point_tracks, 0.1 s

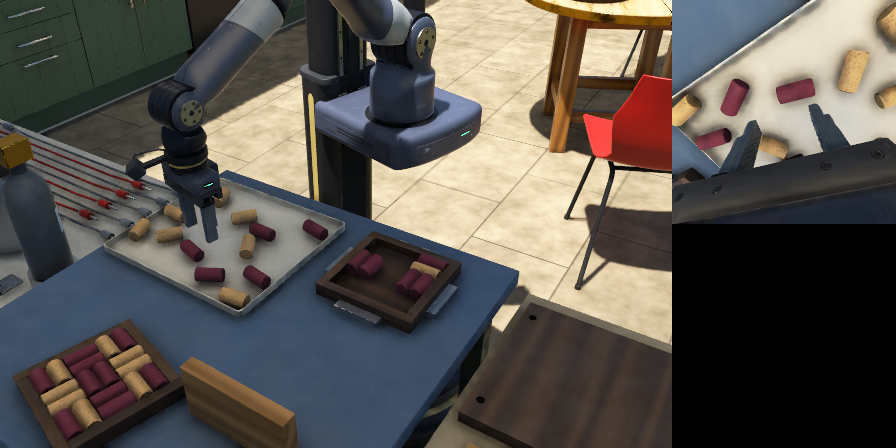R -235 5 1120, 5 83 55, -66 -39 64, 58. Base. Camera 692, -3 -83 -56
0: (187.8, 165.0, 1.054)
1: (211.9, 234.8, 1.095)
2: (188.1, 217.3, 1.145)
base: (0.000, 0.000, 0.000)

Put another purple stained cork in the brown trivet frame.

0: (176.4, 169.3, 1.063)
1: (199.9, 238.8, 1.104)
2: (177.6, 220.9, 1.155)
